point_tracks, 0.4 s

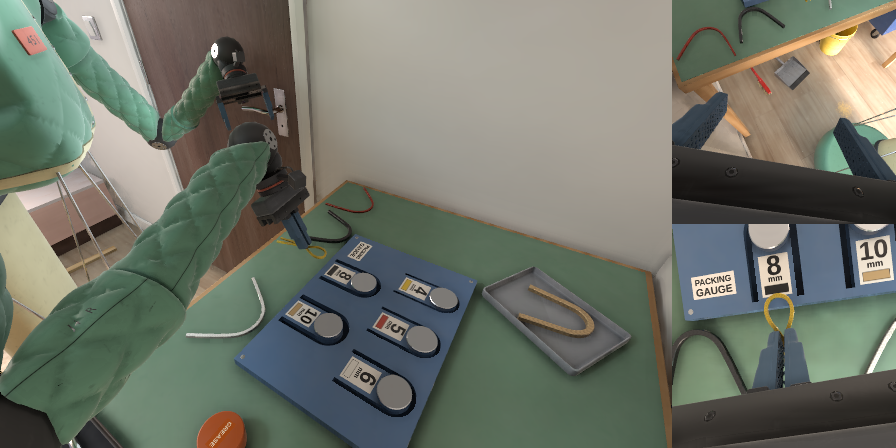R -67 35 683, 41 84 35, -47 52 -71, 4. L -237 -287 922, 33 93 -13, -93 30 -20, 110. Camera 500, -1 -81 -59
0: (274.6, 188.6, 0.641)
1: (305.4, 237.1, 0.692)
2: (299.0, 243.6, 0.675)
10: (236.3, 80.4, 0.938)
11: (225.5, 124.4, 0.909)
12: (272.0, 113.1, 0.935)

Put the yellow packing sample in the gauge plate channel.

0: (313.5, 180.0, 0.595)
1: (342.1, 233.5, 0.645)
2: (336.4, 239.9, 0.629)
10: (236.4, 80.5, 0.938)
11: (225.6, 124.5, 0.909)
12: (272.0, 113.1, 0.935)
